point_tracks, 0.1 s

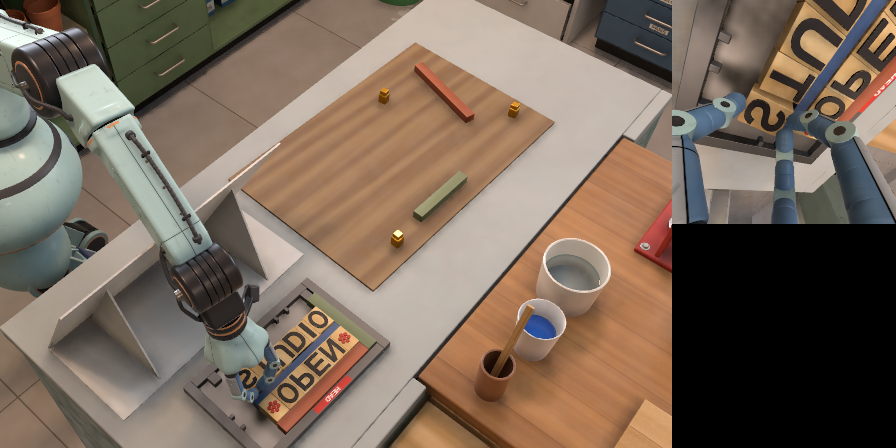R -128 250 1167, 17 71 68, 72 38 -58, 30, tips 0 -47 146, 8 6 147, -9 6 147. Base. Camera 1116, 1 -62 -79
0: (232.1, 336.6, 1.086)
1: (242.2, 375.9, 1.181)
2: (263.4, 391.9, 1.153)
3: (0.000, -0.047, 0.146)
4: (0.008, 0.006, 0.147)
5: (-0.009, 0.006, 0.147)
base: (0.000, 0.000, 0.000)

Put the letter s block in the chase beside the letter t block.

0: (233.9, 337.3, 1.088)
1: (246.8, 378.7, 1.180)
2: (261.9, 390.0, 1.160)
3: (0.000, -0.037, 0.145)
4: (0.009, 0.001, 0.146)
5: (-0.010, 0.000, 0.146)
